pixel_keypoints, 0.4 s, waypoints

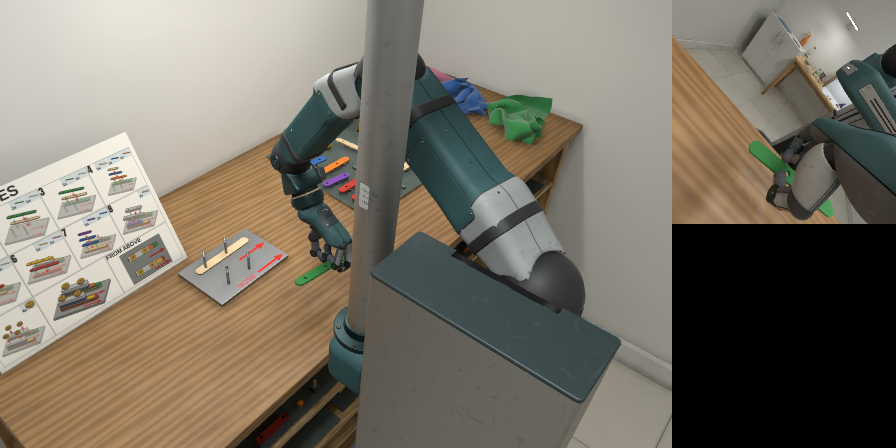R -15 87 1201, -12 83 55, 75 44 -49, 7, tips 18 31 107, 18 61 107, 6 45 66. Base. Camera 924, 3 -77 -64

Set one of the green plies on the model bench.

R500489501488559500496567502t500501499i500497499m500500500 B429500498
